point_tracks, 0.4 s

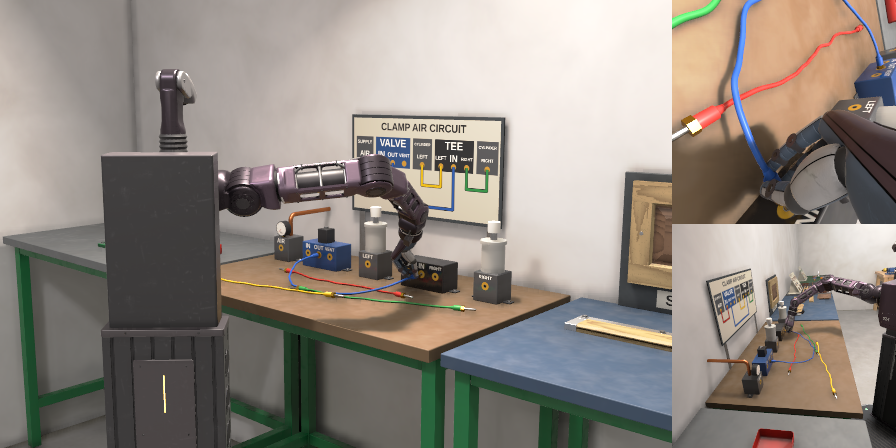R 211 140 2223, 47 84 27, -75 21 63, 6, tips 15 27 105, 22 46 106, 1 45 106, -8 36 47, -18 35 43. Base. Camera 549, 0 -99 -16
0: (391.6, 237.3, 2.190)
1: (414.5, 272.5, 2.215)
2: (407.1, 274.0, 2.231)
3: (0.015, 0.027, 0.105)
4: (0.022, 0.046, 0.106)
5: (0.001, 0.045, 0.106)
6: (-0.008, 0.036, 0.047)
7: (-0.018, 0.035, 0.043)
base: (0.000, 0.000, 0.000)

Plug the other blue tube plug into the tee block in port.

0: (388.2, 245.6, 2.168)
1: (414.2, 273.9, 2.217)
2: (408.4, 275.1, 2.229)
3: (0.015, 0.052, 0.095)
4: (0.018, 0.033, 0.101)
5: (0.004, 0.034, 0.099)
6: (-0.009, 0.036, 0.046)
7: (-0.018, 0.034, 0.043)
